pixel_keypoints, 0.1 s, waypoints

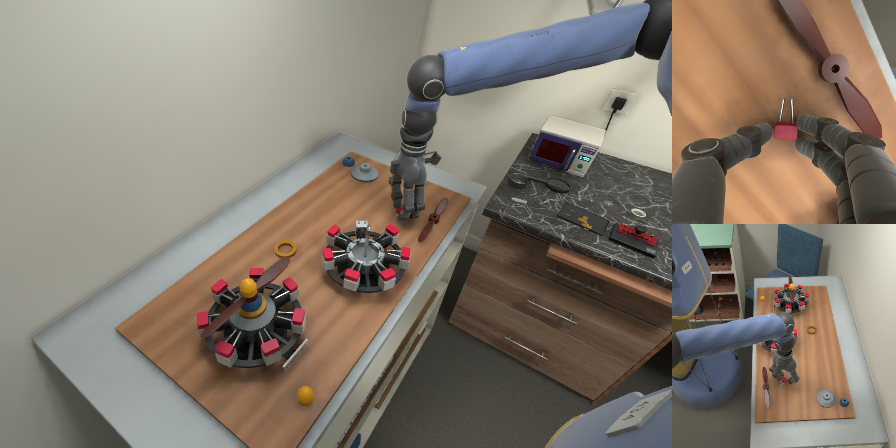R 179 -45 1021, -4 74 67, 30 65 -70, 27, tips 0 -25 177, 15 25 178, -15 25 178. Base. Camera 672, 4 -75 -66

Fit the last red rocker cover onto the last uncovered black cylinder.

R571420501561470494567480507t500504500i500496500m500496500 B500500500
